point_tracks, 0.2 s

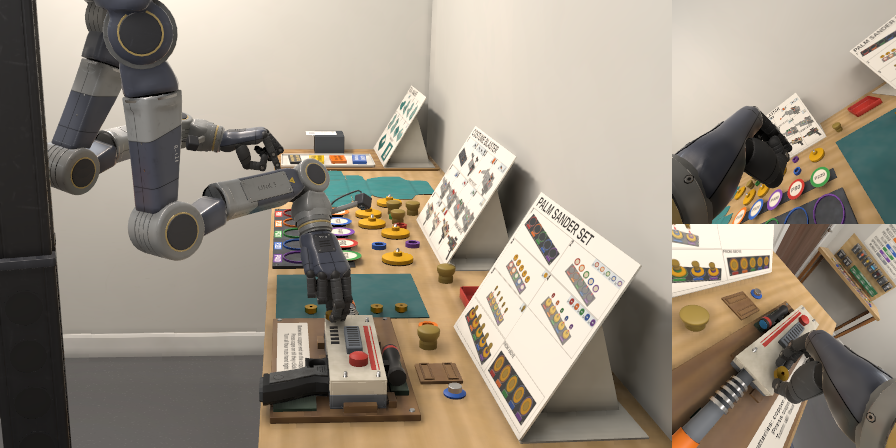R -3 151 1483, 0 96 27, 33 25 -91, 20, tips 15 29 124, 23 63 125, 7 65 125, -10 40 66, -21 39 60. L -130 -121 1882, 63 73 24, -77 62 14, 0, tips 21 -44 80, 17 -48 124, 6 -44 74, -10 -40 66, -22 -39 59. Base. Camera 614, 1 -96 -27
0: (333.2, 243.8, 1.451)
1: (329.6, 305.8, 1.501)
2: (337.1, 313.7, 1.465)
3: (0.015, 0.029, 0.124)
4: (0.023, 0.063, 0.125)
5: (0.007, 0.065, 0.125)
6: (-0.010, 0.040, 0.066)
7: (-0.021, 0.039, 0.060)
10: (240.1, 126.8, 1.853)
11: (272.5, 171.0, 1.884)
12: (279.4, 165.3, 1.881)
13: (0.021, -0.044, 0.080)
14: (0.017, -0.048, 0.124)
15: (0.006, -0.044, 0.074)
16: (-0.010, -0.040, 0.066)
17: (-0.022, -0.039, 0.059)
base: (0.000, 0.000, 0.000)

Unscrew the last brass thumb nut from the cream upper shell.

0: (332.5, 244.1, 1.451)
1: (327.1, 308.4, 1.490)
2: (335.7, 311.6, 1.476)
3: (0.017, 0.049, 0.118)
4: (0.023, 0.053, 0.122)
5: (0.006, 0.056, 0.122)
6: (-0.010, 0.040, 0.063)
7: (-0.021, 0.039, 0.057)
10: (239.0, 126.6, 1.852)
11: (271.6, 170.7, 1.883)
12: (278.5, 165.0, 1.880)
13: (0.021, -0.044, 0.081)
14: (0.017, -0.048, 0.125)
15: (0.006, -0.044, 0.075)
17: (-0.022, -0.039, 0.060)
